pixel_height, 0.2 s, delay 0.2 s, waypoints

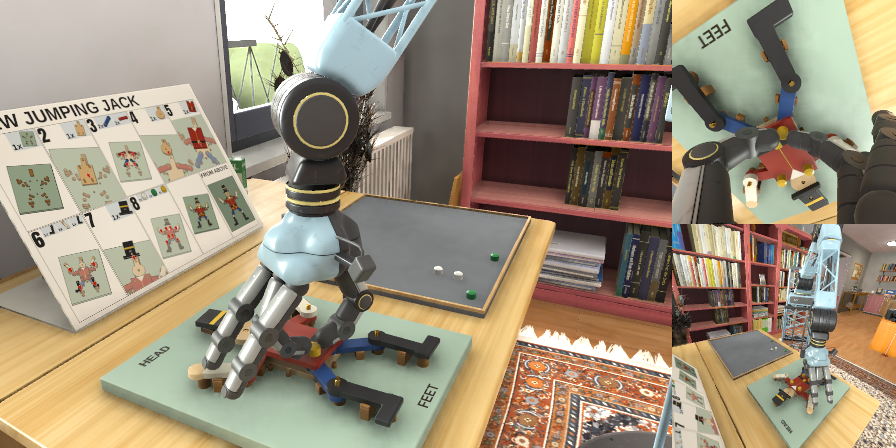R -33 365 553, -3 100 -2, -84 -3 -54, 8, tips 0 -18 158, 30 114 165, 0 13 161, -30 114 165. Base. Camera 421, 0 35 94, 100 1 0

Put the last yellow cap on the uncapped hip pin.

R312346054500500499510t500495500i500502499m500506500r500502499 B499500500
